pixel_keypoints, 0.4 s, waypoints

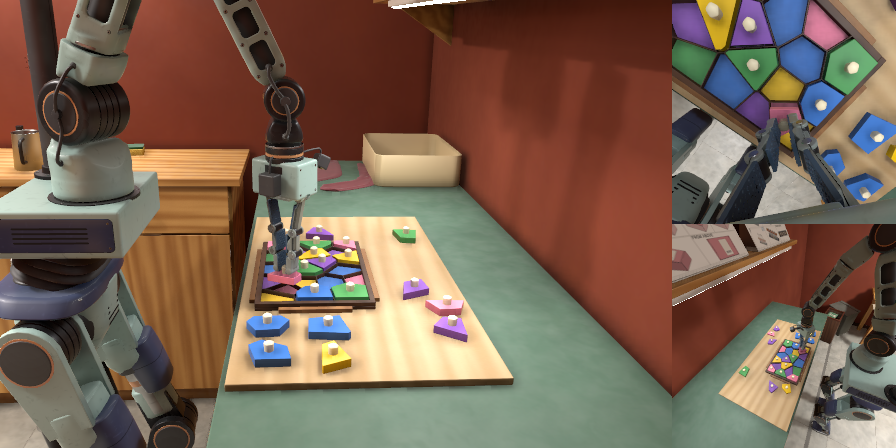R -88 63 1034, -1 95 33, 85 19 -50, 14. Base. Camera 477, 2 -95 -32

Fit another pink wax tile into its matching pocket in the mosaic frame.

R449468506443562505456567507 B500500500
